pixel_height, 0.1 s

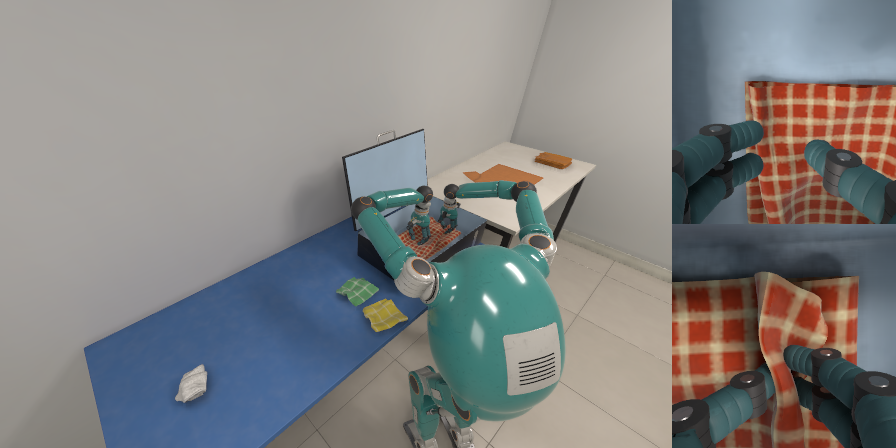R 562 967 1371, 10 99 9, 65 0 -76, 0, tips 0 -8 146, 12 7 148, -12 7 148. L 357 885 1177, 0 100 0, -64 0 77, 25, tips 0 22 145, 12 -21 146, -12 -21 146. Base. Camera 1011, -1 56 83, 100 1 0

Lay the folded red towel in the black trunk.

R448229045500500500500t500535476i500472483m500471483 L416238127500500500501t500499500i500499500m500500500 B500500500
